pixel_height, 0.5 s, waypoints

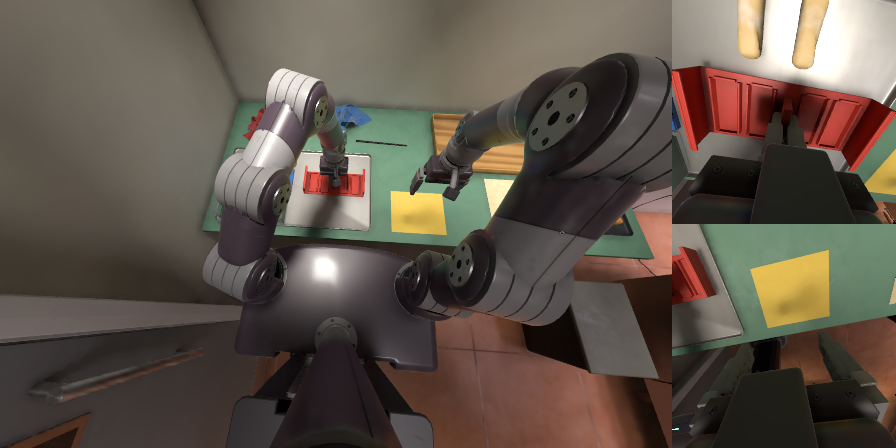R 271 559 318, 0 100 0, 100 0 -8, 94. L -7 740 462, 0 100 1, 100 0 -7, 9. Base. Camera 777, 0 93 36, 100 0 0

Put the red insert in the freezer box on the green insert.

R431190218500500500500 L323168129499500500498 B500500500
